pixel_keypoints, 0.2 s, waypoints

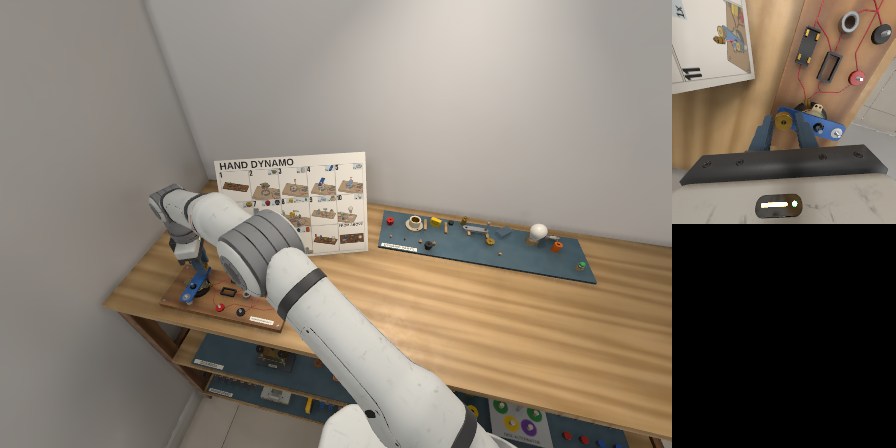R -364 112 830, 0 71 71, 18 70 -70, 31. Base. Camera 730, 0 -71 -71

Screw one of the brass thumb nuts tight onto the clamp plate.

R352515500363551496371569505
